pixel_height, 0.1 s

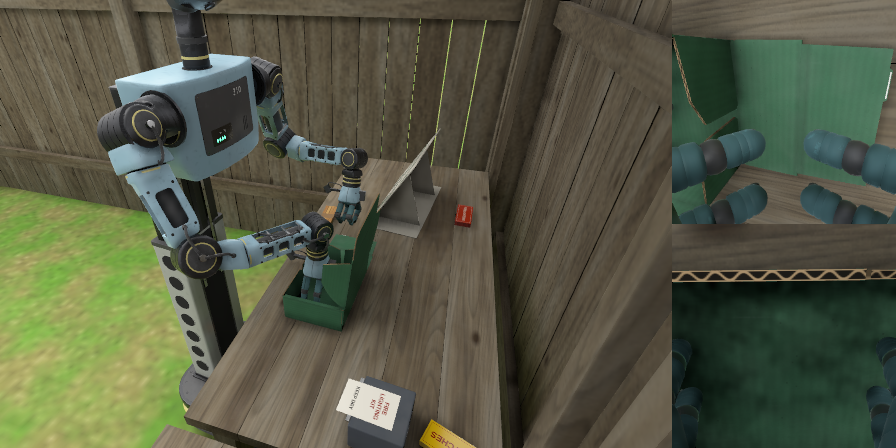R -56 776 809, -1 100 -1, 33 1 95, 112, tips 19 -66 131, 19 67 131, -19 66 131, -19 -66 131. L 32 708 1048, -10 95 -29, 31 31 90, 19, tips 19 18 109, 19 -18 109, -19 -17 109, -19 18 109. Base. Camera 808, 0 56 83, 100 1 0

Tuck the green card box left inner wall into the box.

R317295010501500499499i500500500m500500500r500500500 L346224099500500500501t500500500i500500500m500500500r500500500
